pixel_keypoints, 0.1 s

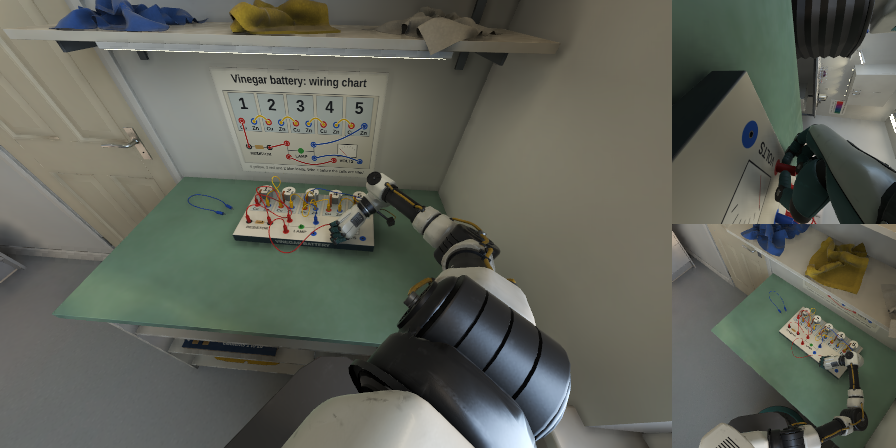R -14 38 787, -71 28 65, -34 67 -66, 1, tips 15 35 105, 18 57 108, 6 45 63, -10 43 56, -22 42 50. Base. Head -45 45. Camera 1483, 1 -70 -72

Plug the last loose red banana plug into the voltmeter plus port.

R521503504496514499495518508t504517490i504482488m500500500r499500500l500500500 B500500500
